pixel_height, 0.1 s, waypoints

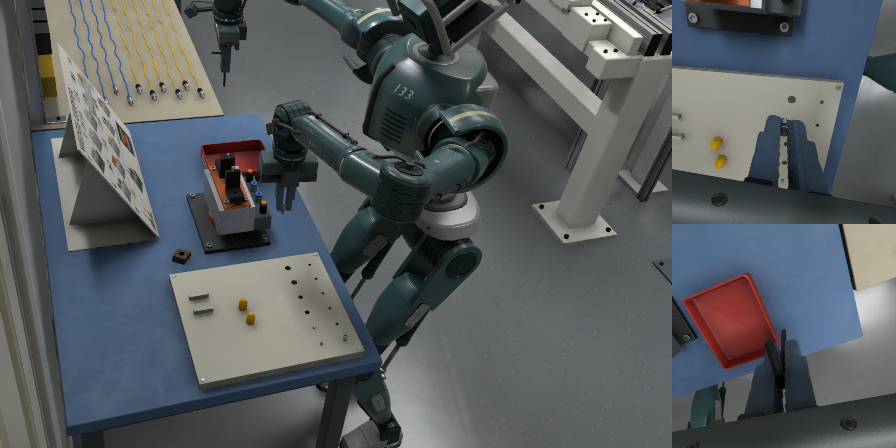R -143 941 1643, 0 100 0, -22 0 98, 5. L 27 994 1209, 0 100 -1, 98 0 21, 8. Base. Camera 1155, 9 65 76, 99 -13 0

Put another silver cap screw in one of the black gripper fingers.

R224065214500500500495 L267178182500488501492 B500500500
